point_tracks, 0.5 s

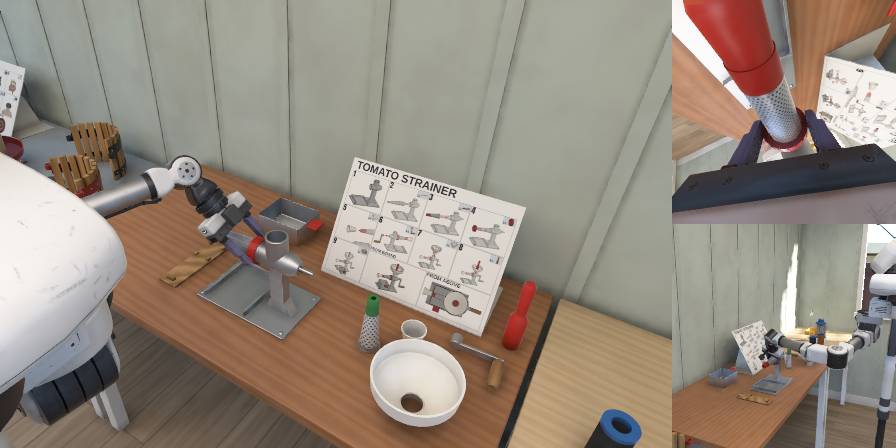R -179 55 1077, 61 72 33, 51 -68 52, 58. Base. Camera 814, 4 -82 -57
0: (216.6, 208.3, 1.036)
1: (243.6, 260.3, 1.056)
2: (264.6, 235.4, 1.097)
base: (0.000, 0.000, 0.000)

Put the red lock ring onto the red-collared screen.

0: (199.9, 244.0, 1.025)
1: (251.9, 264.1, 1.086)
2: (258.2, 232.7, 1.067)
